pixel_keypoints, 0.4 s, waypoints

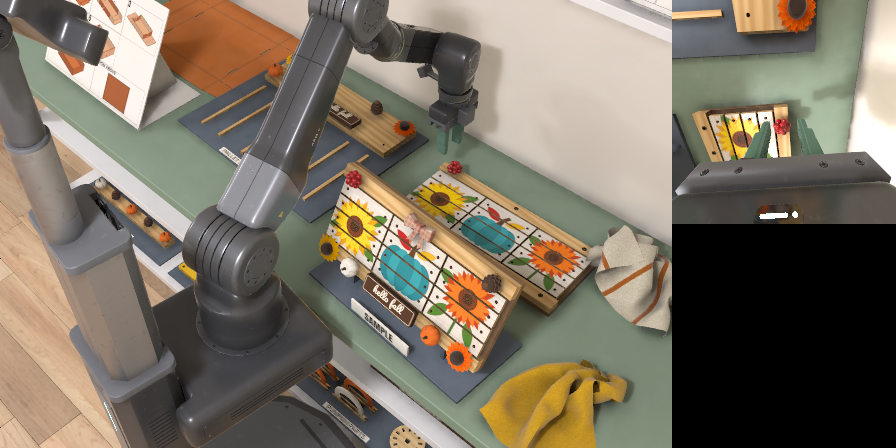R 246 -176 1708, 3 69 73, 69 -54 48, 38. Base. Camera 1229, -2 -68 -73

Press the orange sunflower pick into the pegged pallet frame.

R575267552564340550581324549 B500500500
